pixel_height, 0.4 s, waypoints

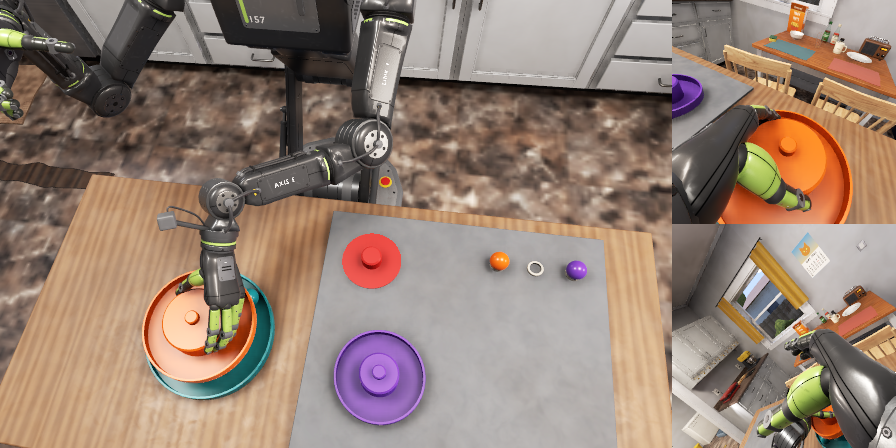R -470 497 504, 92 5 -40, -39 -17 -91, 96, tips 15 -12 123, 21 106 124, 4 106 125, -13 107 122, -28 104 102. L -329 842 239, -61 70 -38, -54 -1 84, 96, tips 16 11 123, 21 -113 120, 4 -112 123, -13 -109 121, -28 -103 103. Base. Camera 939, -8 89 44, 100 9 0

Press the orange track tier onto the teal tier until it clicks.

R036070442500500500500 L196318086500500500497t499454499i499535506m501522503r502516504l500499499 B500500500
